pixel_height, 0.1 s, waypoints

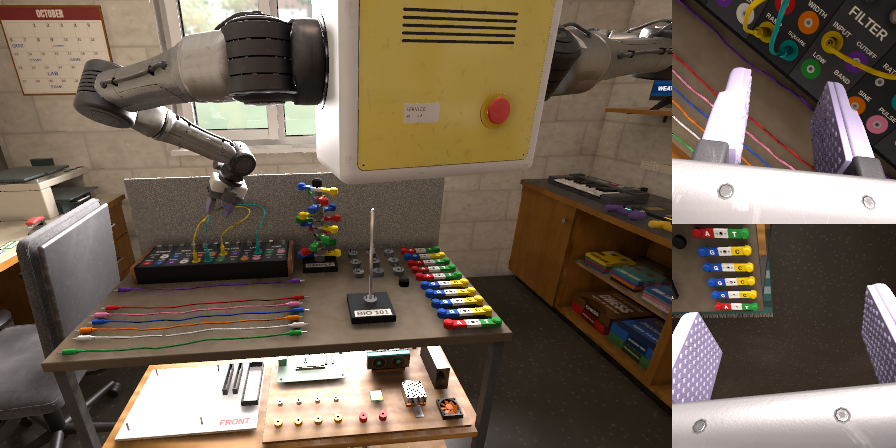R 446 57 1025, 0 100 0, 97 0 25, 94. L -347 317 959, -48 87 12, 80 38 47, 41. Camera 528, 0 36 93, 100 1 0

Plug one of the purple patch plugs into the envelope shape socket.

R493110471500501500500 L205208220480520507500
